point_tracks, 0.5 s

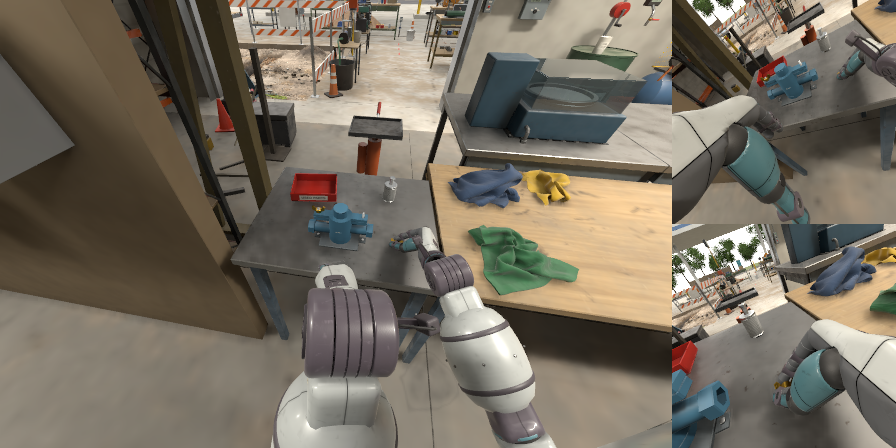R 201 57 794, -56 8 82, 68 -53 51, 1, tips 22 41 154, 24 71 156, 9 54 91. L 8 178 481, 0 70 71, 21 70 -69, 119, tips 21 13 152, 30 -130 154, 6 -130 154. Base. Head -12 45. Camera 623, 0 -70 -71
0: (428.4, 239.5, 0.695)
1: (394.5, 242.3, 0.789)
2: (398.0, 238.7, 0.800)
3: (0.022, 0.041, 0.154)
4: (0.024, 0.071, 0.156)
5: (0.009, 0.054, 0.091)
10: (339.7, 280.3, 0.396)
11: (347.4, 349.5, 0.434)
12: (331.9, 282.4, 0.529)
13: (0.021, 0.013, 0.152)
14: (0.030, -0.130, 0.154)
15: (0.006, -0.130, 0.154)
base: (0.000, 0.000, 0.000)
head: (-0.210, 0.790)

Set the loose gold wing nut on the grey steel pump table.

0: (428.3, 239.6, 0.695)
1: (393.9, 243.0, 0.787)
2: (398.5, 238.2, 0.802)
3: (0.022, 0.035, 0.153)
4: (0.023, 0.078, 0.155)
5: (0.009, 0.054, 0.090)
10: (339.8, 280.3, 0.396)
11: (347.4, 349.4, 0.434)
12: (332.0, 282.4, 0.529)
head: (-0.212, 0.790)
